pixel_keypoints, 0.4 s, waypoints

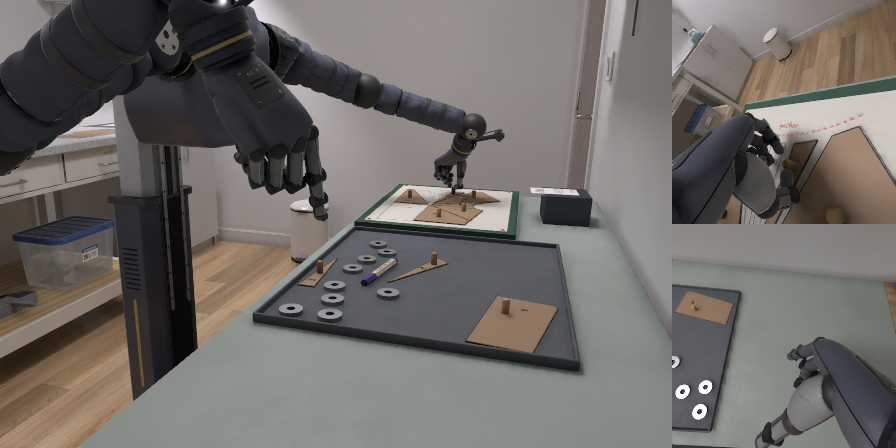R -59 -44 589, -8 67 74, 74 53 -41, 72, tips 15 -12 123, 15 106 124, 6 44 75, -10 40 66, -21 39 60. L 347 -103 1673, -3 97 25, 33 25 -91, 11, tips 17 -28 106, 17 -66 108, 6 -43 74, -9 -40 65, -21 -39 59. Base. Camera 363, 0 -97 -26

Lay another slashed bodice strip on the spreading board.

R443291500414404500474470499t500500500i501500500m500500500r500500500l500500500 L620380476621444473615440480t500501501i500500500m500500500r500500500l500500499 B500500500
